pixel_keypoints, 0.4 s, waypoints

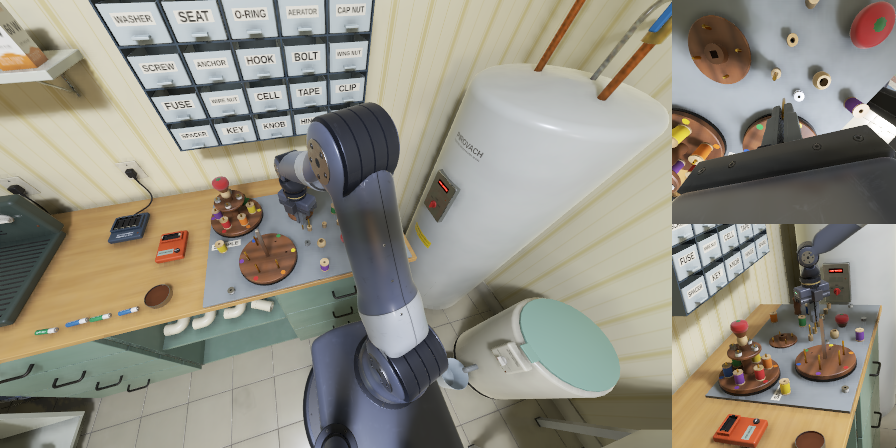R -118 -14 763, 1 62 79, 87 39 -31, 4. Base. Camera 700, 1 -62 -78

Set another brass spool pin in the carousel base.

R430467480438501482440505484
